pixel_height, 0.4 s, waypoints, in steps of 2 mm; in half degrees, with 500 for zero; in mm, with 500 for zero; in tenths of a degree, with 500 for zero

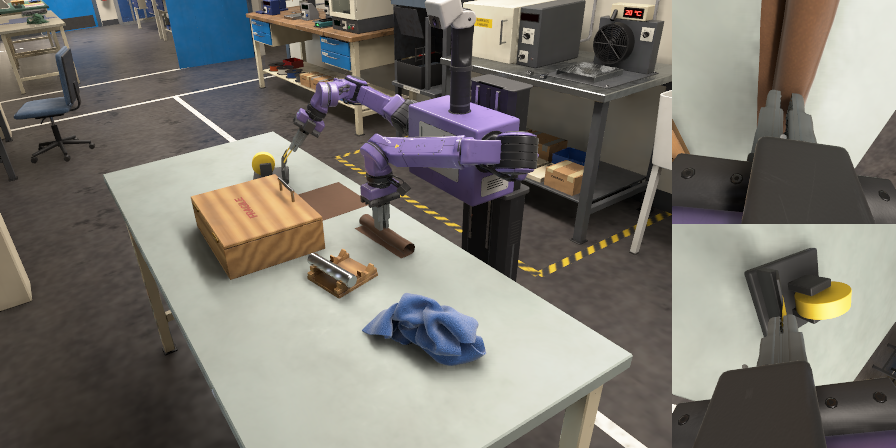R -191 642 1720, -60 79 -6, -79 -61 -7, 1. L 70 719 1282, 1 100 0, 86 -1 50, 8. Base. Camera 1644, -4 48 87, 100 8 0

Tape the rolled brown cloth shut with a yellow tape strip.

R293146501500500500499 L378224462500500500501 B500500500
